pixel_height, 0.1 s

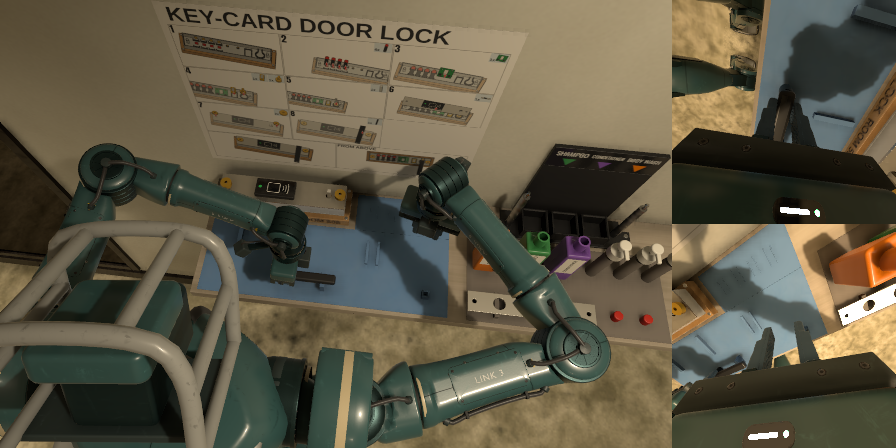R 176 878 419, 4 100 7, 93 -1 -37, 29. L -103 989 372, -10 99 -3, 13 4 99, 20. Base. Camera 1034, 0 90 44, 100 0 0

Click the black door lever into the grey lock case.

L289262067501515499490 B500500500
